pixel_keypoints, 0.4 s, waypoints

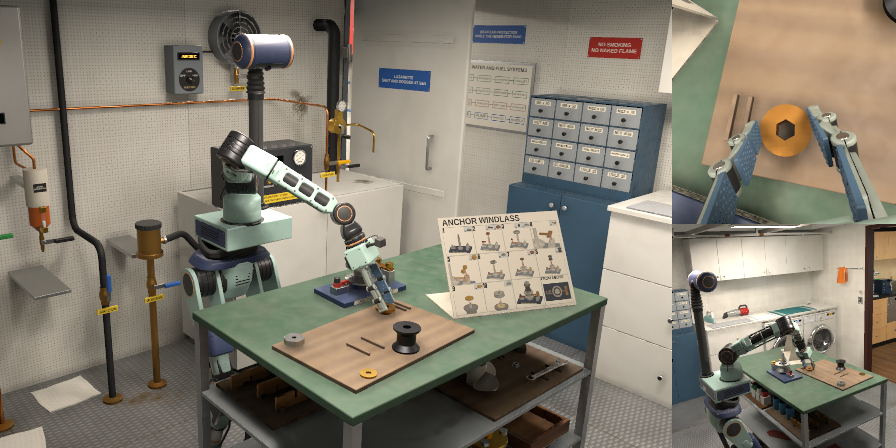R 141 223 1890, 44 90 6, -38 24 -89, 55. Base. Camera 1640, 3 -96 -28

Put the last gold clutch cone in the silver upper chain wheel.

R529532502550581499542593504
